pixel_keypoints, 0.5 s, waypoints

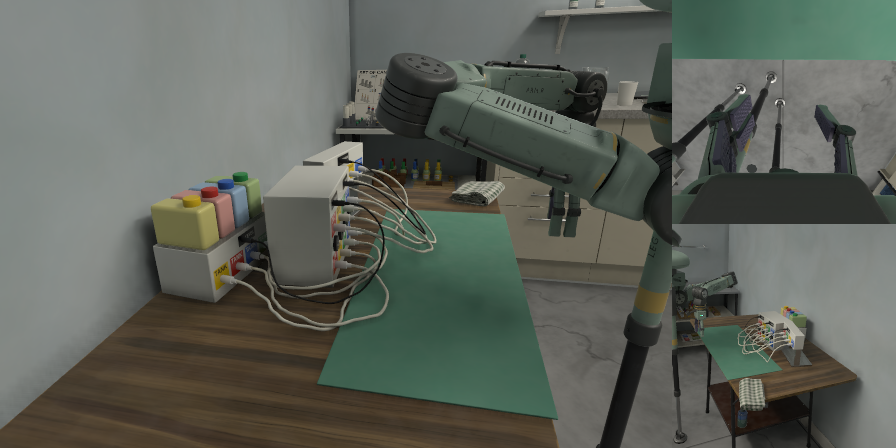R 435 -7 890, 4 93 38, 24 -37 90, 80. Base. Camera 1229, -4 -93 -37

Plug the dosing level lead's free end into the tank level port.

R729401499726508487714475508
